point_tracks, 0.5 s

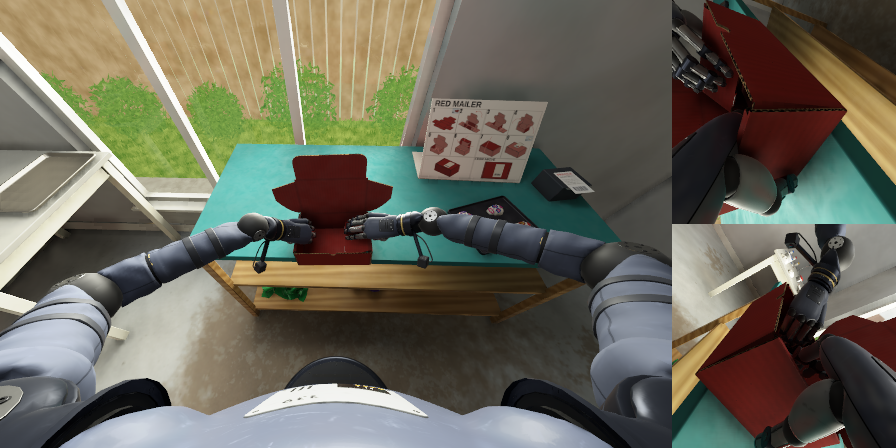R 86 41 713, -32 21 92, -95 -8 -31, 80, tips 15 1 126, 20 95 127, 4 99 125, -13 96 122, -28 96 106. L -114 47 759, -5 8 99, -100 -7 -5, 3, tips 15 -38 122, 17 -56 123, 5 -56 123, -13 -55 121, -28 -58 110. Base. Head 0 53. Camera 1449, 0 -61 -79
0: (381.2, 228.7, 0.603)
1: (376.0, 236.9, 0.729)
2: (347.3, 234.8, 0.698)
3: (0.015, 0.001, 0.126)
4: (0.020, 0.095, 0.127)
5: (0.004, 0.099, 0.125)
6: (-0.013, 0.096, 0.122)
7: (-0.028, 0.096, 0.106)
10: (297.2, 235.8, 0.639)
11: (297.8, 236.5, 0.758)
12: (304.6, 237.0, 0.759)
13: (0.015, -0.038, 0.122)
14: (0.017, -0.056, 0.123)
15: (0.005, -0.056, 0.123)
16: (-0.013, -0.055, 0.121)
17: (-0.028, -0.058, 0.110)
base: (0.000, 0.000, 0.000)
head: (0.000, 0.921)

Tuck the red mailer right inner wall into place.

0: (381.1, 228.6, 0.604)
1: (375.9, 236.7, 0.730)
2: (347.3, 234.7, 0.699)
3: (0.015, 0.000, 0.126)
4: (0.021, 0.098, 0.126)
10: (297.3, 235.7, 0.641)
11: (298.3, 236.5, 0.760)
12: (304.2, 236.8, 0.761)
13: (0.021, -0.073, 0.103)
14: (0.020, -0.038, 0.115)
15: (0.005, -0.049, 0.120)
16: (-0.012, -0.051, 0.119)
